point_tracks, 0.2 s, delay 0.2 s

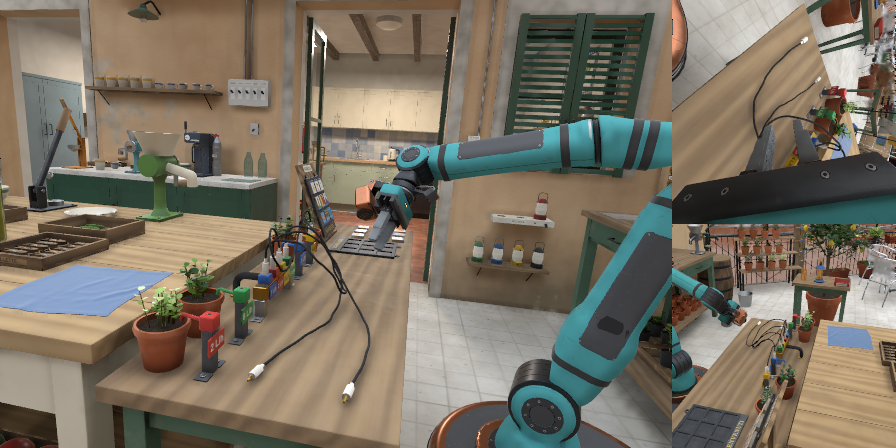R 93 37 893, -47 80 -38, -39 -58 -72, 26. Camera 382, 6 -98 -20
0: (398.2, 198.2, 0.939)
1: (379.5, 245.0, 0.910)
2: (373.0, 233.8, 0.877)

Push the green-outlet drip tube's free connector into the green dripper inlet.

0: (401.1, 216.2, 0.833)
1: (378.3, 268.7, 0.802)
2: (384.8, 261.5, 0.760)
